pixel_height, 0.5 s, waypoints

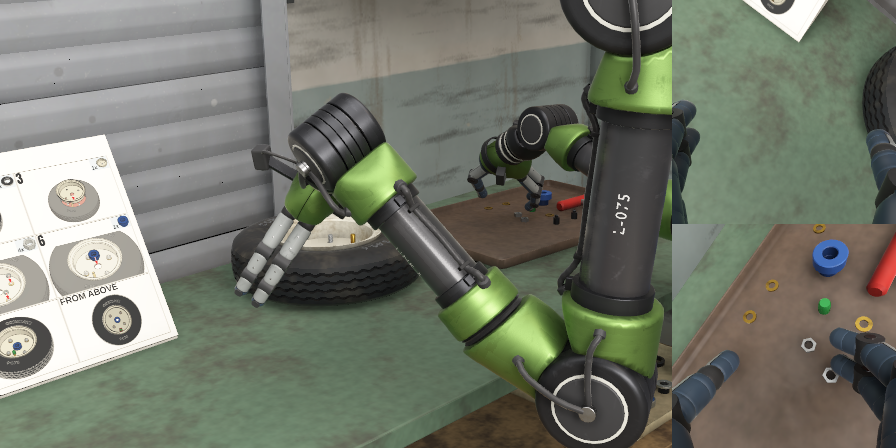R 294 455 1655, 13 74 66, 94 12 -33, 70, tips 0 -44 146, 12 43 147, -12 44 147. L -83 353 1050, -46 81 36, 37 -20 91, 126, tips 0 75 146, 12 -74 146, -12 -74 146. Base. Camera 505, -1 29 96, 100 4 0

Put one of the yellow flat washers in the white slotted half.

R539187056516488497499t500500500i500500500m500499500 L279256152500500500500t500499500i500500500m500500500 B500500500
